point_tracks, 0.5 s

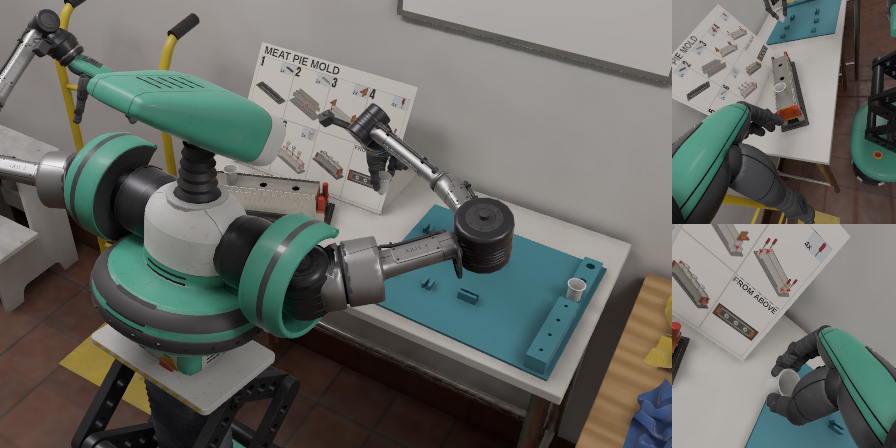R 96 -93 1626, -1 78 63, 48 -55 69, 19, tips 15 26 125, 24 59 125, 7 62 126, -10 42 58, -22 41 52. L -497 -228 1662, 0 91 42, -100 2 -5, 96, tips 15 12 123, 21 -106 124, 4 -106 125, -13 -107 122, -28 -104 102. Base. Camera 1105, 2 -78 -63
0: (383.3, 130.0, 1.550)
1: (376.3, 183.4, 1.612)
2: (384.4, 174.0, 1.639)
3: (0.015, 0.026, 0.125)
4: (0.024, 0.059, 0.125)
5: (0.007, 0.062, 0.126)
6: (-0.010, 0.042, 0.058)
7: (-0.022, 0.041, 0.052)
10: (97.3, 61.7, 1.611)
11: (76.9, 117.5, 1.659)
12: (131.6, 116.7, 1.665)
13: (0.015, 0.012, 0.123)
14: (0.021, -0.106, 0.124)
15: (0.004, -0.106, 0.125)
16: (-0.013, -0.107, 0.122)
17: (-0.028, -0.104, 0.102)
base: (0.000, 0.000, 0.000)

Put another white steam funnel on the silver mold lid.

0: (326.5, 118.2, 1.582)
1: (324.3, 169.5, 1.649)
2: (327.4, 163.3, 1.667)
3: (0.015, 0.035, 0.123)
4: (0.023, 0.055, 0.124)
5: (0.006, 0.055, 0.123)
6: (-0.011, 0.043, 0.058)
7: (-0.021, 0.041, 0.053)
10: (97.2, 61.7, 1.611)
11: (76.9, 117.5, 1.659)
12: (131.5, 116.8, 1.665)
